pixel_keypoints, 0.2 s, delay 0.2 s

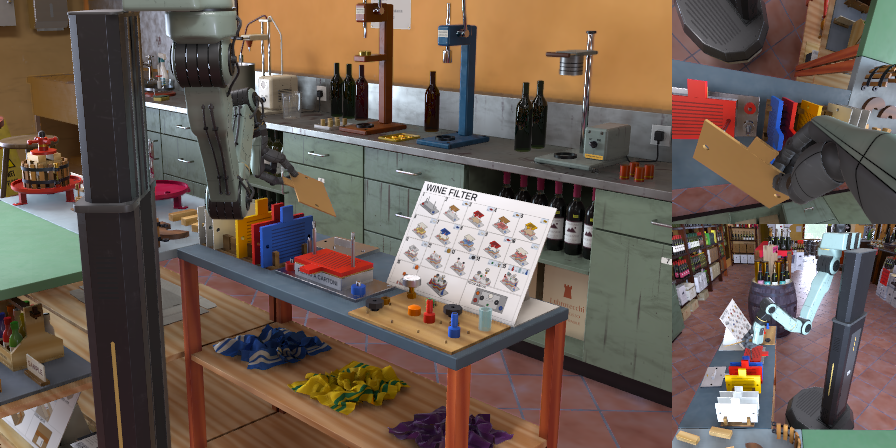R -130 -137 2397, 81 39 45, -56 75 36, 0, tips 20 46 148, 31 64 150, 9 65 150, -13 51 67. Base. Camera 763, -1 -96 -27

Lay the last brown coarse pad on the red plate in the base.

R420439464460444470457458470t502513496i498492497m499493497r500499501 B500500500
